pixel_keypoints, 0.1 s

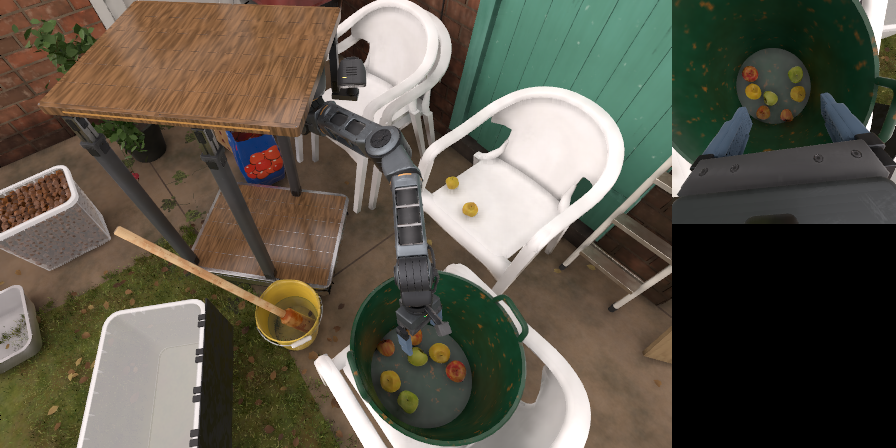R 210 273 906, 21 76 62, -77 52 -37, 91. Camera 1765, -6 -55 -83

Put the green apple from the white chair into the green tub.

R580616489600643490568685488
